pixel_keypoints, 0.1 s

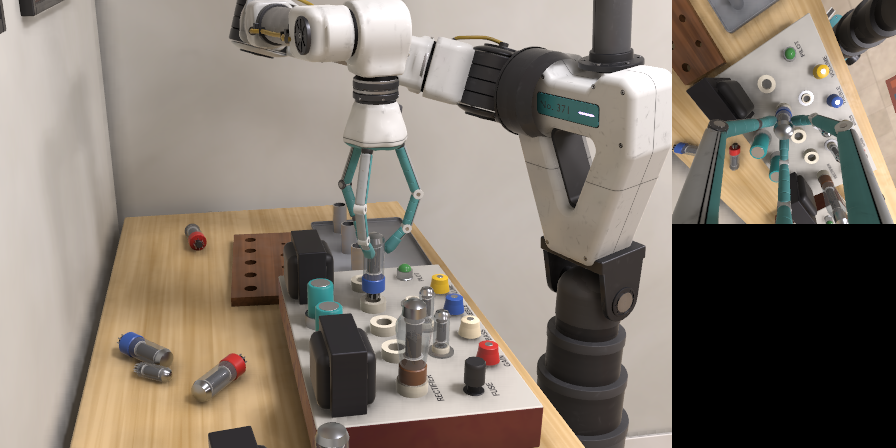R 53 30 1110, 1 94 34, 63 26 -73, 24, tips 0 -19 199, 16 9 199, -16 9 199. Base. Camera 570, -1 -94 -34

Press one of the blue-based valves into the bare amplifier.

R538417503529536497544545507t500513496i482490493m518490494 B500500500
